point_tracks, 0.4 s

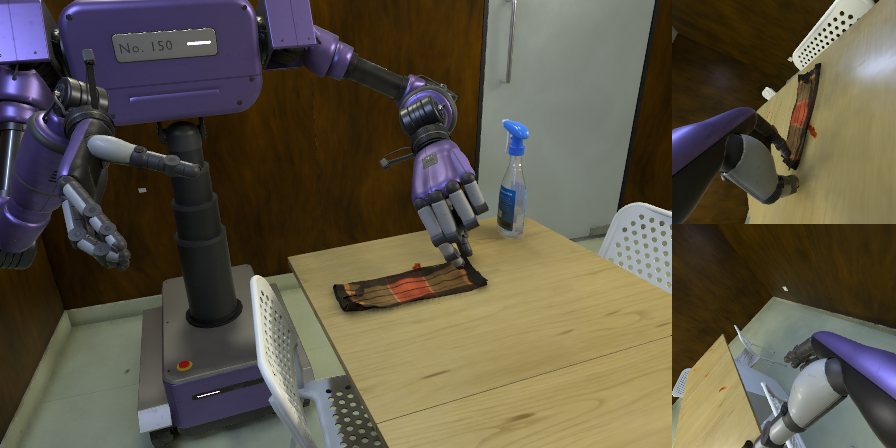R -319 -33 869, 89 43 -14, -43 68 -59, 168, tips 26 -19 216, 37 182 218, 7 183 219, -22 184 213, -49 181 180. L 269 59 1059, 46 88 5, 34 -23 91, 22, tips 26 -47 217, 36 -116 219, 3 -76 130, -18 -71 116, -37 -68 104. Camera 1272, -6 -92 -40
0: (96.6, 175.4, 0.885)
1: (185.4, 170.8, 0.924)
2: (116.3, 242.2, 0.813)
3: (0.026, -0.019, 0.216)
4: (0.037, 0.182, 0.218)
5: (0.007, 0.183, 0.219)
6: (-0.022, 0.184, 0.213)
7: (-0.049, 0.181, 0.180)
10: (435.4, 200.8, 1.053)
11: (462.0, 247.9, 1.078)
12: (459.8, 253.5, 1.040)
13: (0.026, -0.047, 0.217)
14: (0.036, -0.116, 0.219)
15: (0.003, -0.076, 0.130)
16: (-0.018, -0.071, 0.116)
17: (-0.037, -0.068, 0.104)

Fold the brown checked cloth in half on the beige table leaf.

0: (96.6, 175.4, 0.885)
1: (185.4, 170.7, 0.924)
2: (116.4, 242.1, 0.813)
3: (0.026, -0.018, 0.216)
10: (433.0, 204.3, 1.039)
11: (460.0, 252.2, 1.063)
12: (457.6, 257.8, 1.024)
14: (0.034, -0.116, 0.219)
17: (-0.037, -0.069, 0.104)
